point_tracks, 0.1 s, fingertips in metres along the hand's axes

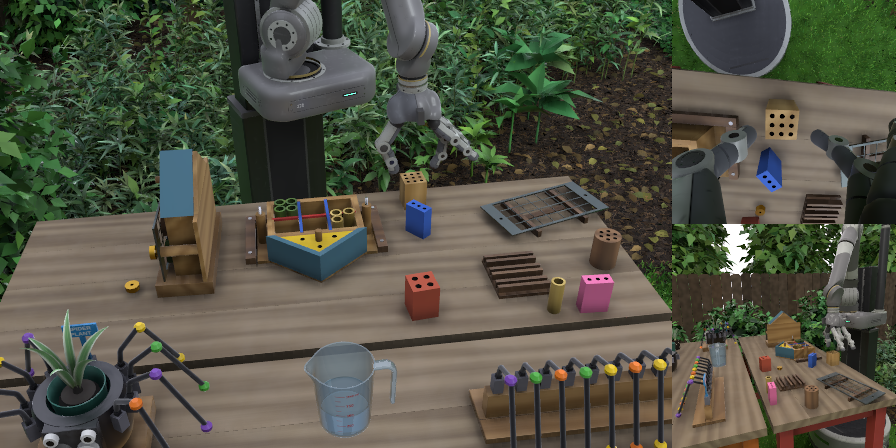R 173 -137 1546, 8 82 56, 98 -15 9, 70, tips 0 -48 176, 30 125 157, 0 45 178, -30 124 157. Base. Camera 863, -4 -83 -56
0: (412.6, 111.3, 1.479)
1: (393.7, 163.9, 1.542)
2: (433.3, 158.0, 1.550)
3 thumb: (0.000, -0.048, 0.176)
4 index: (0.030, 0.125, 0.157)
5 middle: (0.000, 0.045, 0.178)
6 ring: (-0.030, 0.124, 0.157)
base: (0.000, 0.000, 0.000)

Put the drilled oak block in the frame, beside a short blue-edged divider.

0: (412.2, 115.1, 1.484)
1: (395.5, 167.0, 1.548)
2: (430.6, 161.8, 1.555)
3 thumb: (0.000, -0.043, 0.176)
5 middle: (0.000, 0.040, 0.178)
6 ring: (-0.030, 0.125, 0.157)
